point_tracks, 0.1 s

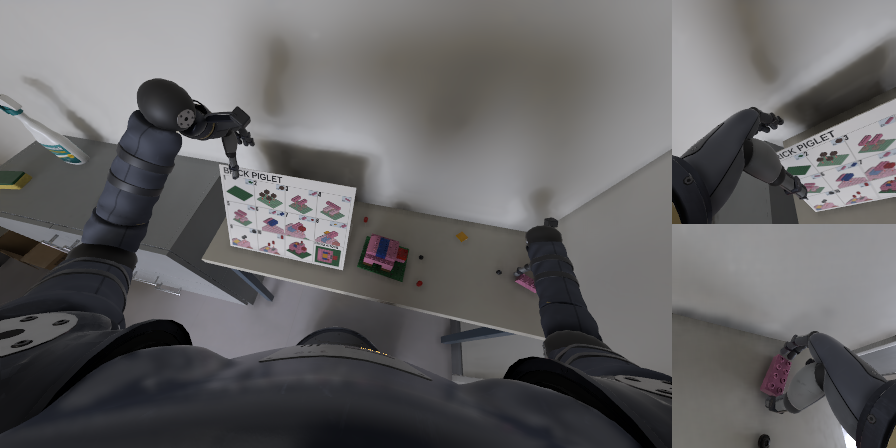R 639 186 731, 0 52 85, 79 53 -32, 70, tips 15 5 124, 24 90 125, 6 90 126, -10 40 66, -21 39 60. L -237 -169 568, 0 52 85, -9 85 -52, 96, tips 15 12 123, 21 -106 124, 4 -106 125, -13 -107 122, -28 -104 102. Base. Camera 1508, 0 -52 -85
0: (562.6, 267.0, 0.629)
1: (516.2, 271.9, 0.746)
2: (545.7, 288.7, 0.717)
3: (0.015, 0.005, 0.124)
4: (0.024, 0.090, 0.125)
5: (0.006, 0.090, 0.126)
6: (-0.010, 0.040, 0.066)
7: (-0.021, 0.039, 0.060)
10: (221.0, 111.5, 0.466)
11: (234.2, 173.0, 0.538)
12: (248.2, 141.1, 0.598)
13: (0.015, 0.012, 0.123)
14: (0.021, -0.106, 0.124)
15: (0.004, -0.106, 0.125)
16: (-0.013, -0.107, 0.122)
17: (-0.028, -0.104, 0.102)
base: (0.000, 0.000, 0.000)

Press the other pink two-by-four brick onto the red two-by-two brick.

0: (561.6, 267.4, 0.631)
1: (516.8, 272.9, 0.747)
2: (543.6, 288.1, 0.720)
3: (0.015, 0.008, 0.124)
4: (0.024, 0.085, 0.125)
5: (0.006, 0.084, 0.126)
6: (-0.011, 0.040, 0.066)
7: (-0.021, 0.039, 0.059)
10: (220.9, 111.6, 0.466)
11: (234.1, 173.1, 0.538)
12: (248.2, 141.2, 0.598)
